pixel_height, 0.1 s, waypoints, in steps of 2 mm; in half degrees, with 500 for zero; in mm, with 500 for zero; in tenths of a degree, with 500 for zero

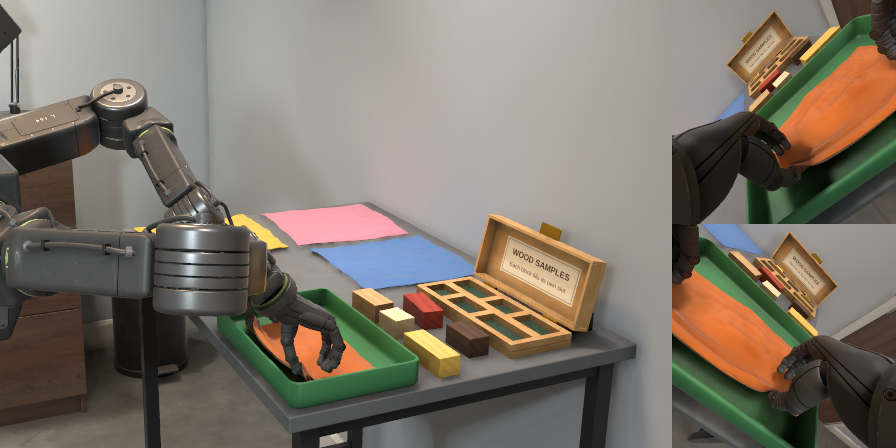R -28 578 1240, 4 100 2, 90 -4 43, 26, tips 13 20 105, 18 59 105, 3 58 105, -10 58 102, -23 60 92. L -105 578 1406, 3 100 2, -90 4 -43, 26, tips 12 -20 104, 17 -59 105, 3 -59 106, -11 -59 102, -23 -60 92. Base. Camera 1412, 0 29 96, 100 -2 0

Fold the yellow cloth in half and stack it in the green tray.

R308361418499500501501t500500500i500500500m500501500r500500500l500500500 L261316418500500499501t500500500i500500500m500499499r500501501l500500500 B500501500
